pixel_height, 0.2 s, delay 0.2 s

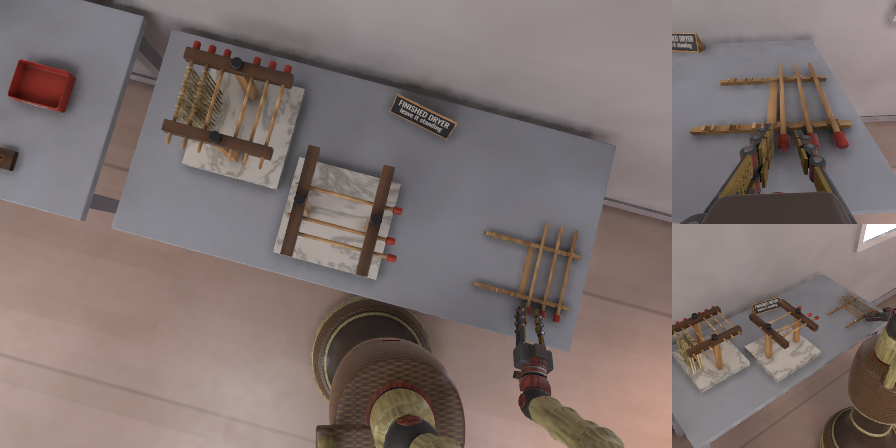R 578 1377 -163, 21 61 76, 96 -1 -27, 34. Base. Camera 1412, 0 100 7, 100 0 0

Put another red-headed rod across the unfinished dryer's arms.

R528313031500500500475 B500500500
